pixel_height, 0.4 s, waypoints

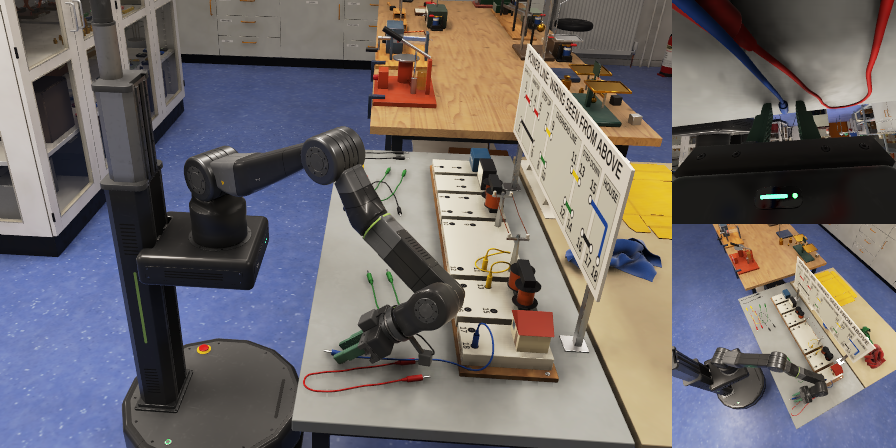R 31 839 985, -72 66 21, -28 0 -96, 30. Base. Camera 854, 1 49 87, 100 -2 0

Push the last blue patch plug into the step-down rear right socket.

R343350015500501500470 B500500500
